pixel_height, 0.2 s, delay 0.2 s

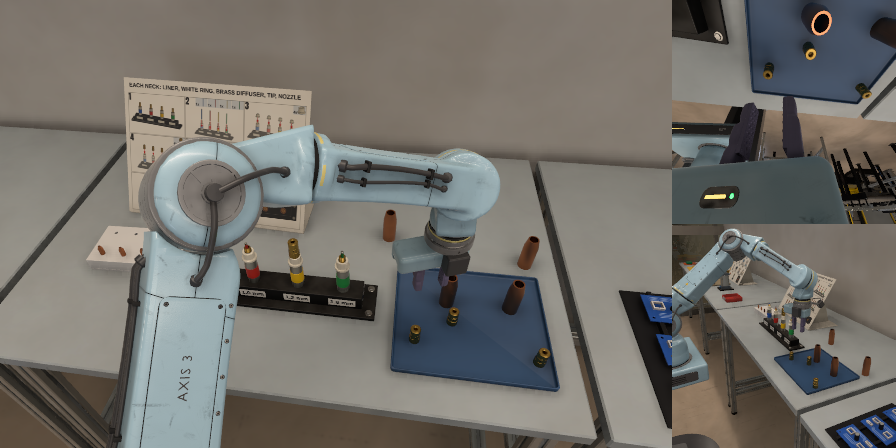R 147 568 454, 0 100 1, 98 0 21, 30. Base. Camera 717, -2 70 71, 100 3 0

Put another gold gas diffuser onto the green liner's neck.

R498301122500438500500
